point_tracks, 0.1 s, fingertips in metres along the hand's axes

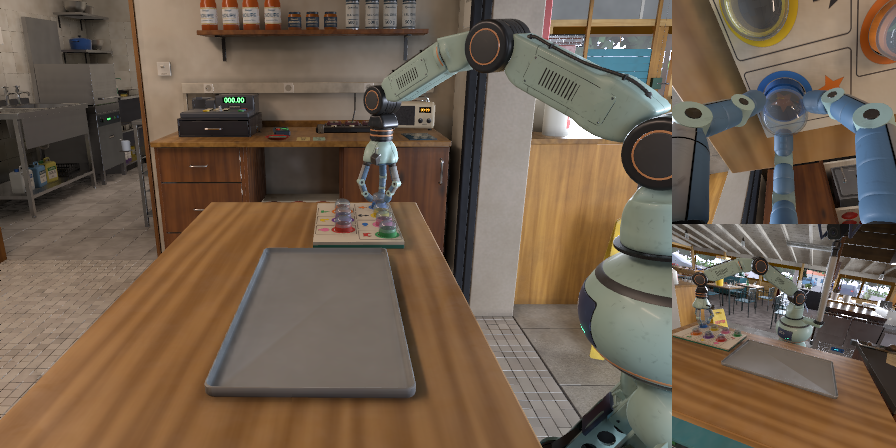R 117 -76 1385, -1 95 30, -72 -21 66, 36, tips 0 -25 147, 22 14 146, -23 13 147. Base. Camera 389, -1 -96 -30
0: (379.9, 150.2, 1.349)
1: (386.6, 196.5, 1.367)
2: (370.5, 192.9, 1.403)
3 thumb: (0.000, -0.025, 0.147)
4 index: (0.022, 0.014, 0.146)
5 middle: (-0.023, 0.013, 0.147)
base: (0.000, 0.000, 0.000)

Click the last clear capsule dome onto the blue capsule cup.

0: (380.0, 146.2, 1.346)
1: (384.5, 192.2, 1.369)
2: (372.7, 189.6, 1.395)
3 thumb: (0.000, -0.020, 0.145)
4 index: (0.015, 0.009, 0.144)
5 middle: (-0.015, 0.009, 0.144)
